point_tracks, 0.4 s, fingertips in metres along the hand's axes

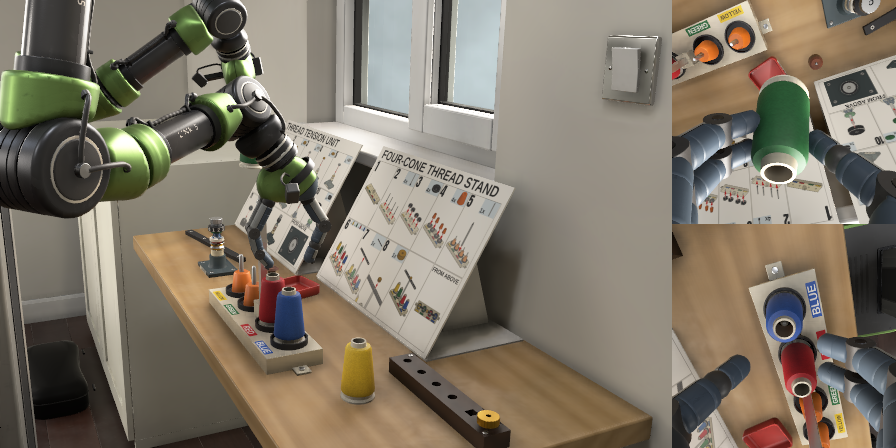R -73 47 1123, 0 96 27, -97 6 -24, 48, tips 0 -33 145, 12 32 146, -12 32 146. L -155 -170 1369, 18 94 28, 0 -28 96, 32, tips 0 24 145, 12 -25 146, -12 -26 146. Base. Camera 513, 1 -96 -27
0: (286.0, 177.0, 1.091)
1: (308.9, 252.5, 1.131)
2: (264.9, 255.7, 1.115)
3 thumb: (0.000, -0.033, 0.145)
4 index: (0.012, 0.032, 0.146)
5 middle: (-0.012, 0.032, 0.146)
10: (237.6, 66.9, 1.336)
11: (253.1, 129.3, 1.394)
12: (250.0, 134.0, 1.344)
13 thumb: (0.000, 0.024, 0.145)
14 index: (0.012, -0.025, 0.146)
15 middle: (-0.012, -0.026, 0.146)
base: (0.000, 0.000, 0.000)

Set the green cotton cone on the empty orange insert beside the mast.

0: (286.0, 176.9, 1.091)
1: (308.9, 252.4, 1.131)
2: (264.6, 255.7, 1.115)
10: (243.5, 111.2, 1.273)
11: (263.5, 178.0, 1.301)
12: (248.8, 181.1, 1.272)
13 thumb: (0.000, 0.013, 0.141)
14 index: (0.012, -0.016, 0.144)
15 middle: (-0.012, -0.016, 0.144)
